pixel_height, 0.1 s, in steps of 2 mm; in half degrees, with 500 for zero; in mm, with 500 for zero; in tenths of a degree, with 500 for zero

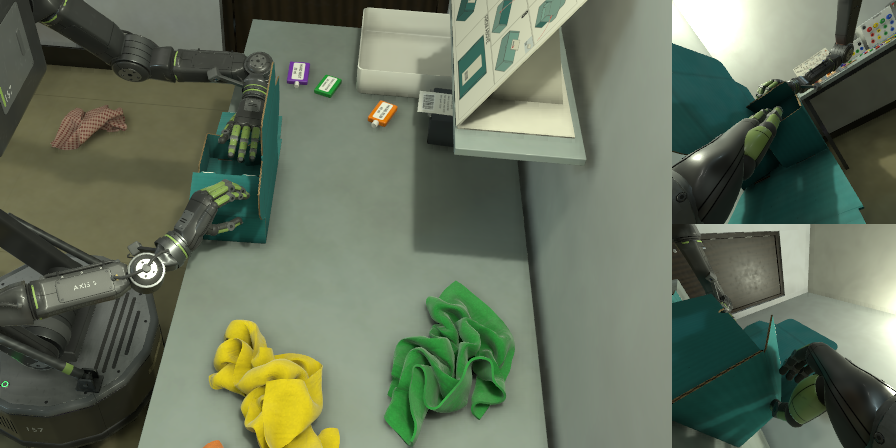R -145 1135 1075, 79 37 48, 4 -82 57, 38, tips 14 21 124, 20 75 125, 4 73 125, -13 76 122, -28 78 109. L -163 1218 1302, -13 82 -56, -2 57 82, 29, tips 51 -105 75, 27 -143 97, 4 -153 102, -18 -145 97, -40 -123 86. Base. Camera 2028, 3 74 68, 100 -4 0

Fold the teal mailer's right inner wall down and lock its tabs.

R236206444482499500497t501501500i501499500m500499500r500493500l500493500 L237162399502500507501t500500500i500500501m500500501r500500500l498501499 B500500500
